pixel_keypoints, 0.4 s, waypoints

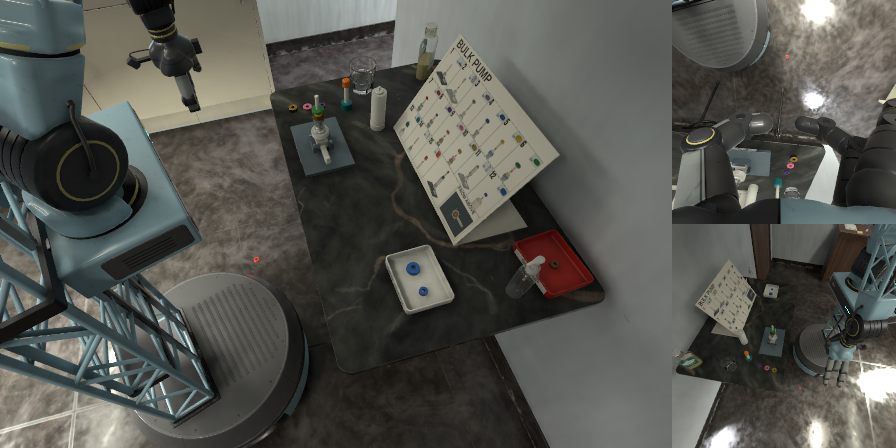R -373 -326 1014, 6 55 83, -33 -77 54, 27, tips 0 -26 158, 30 125 157, 0 24 160, -30 122 159. Camera 1551, -4 -55 -83

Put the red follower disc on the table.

R345294579362357571359339573t500500500i500501499m500500500r500503497
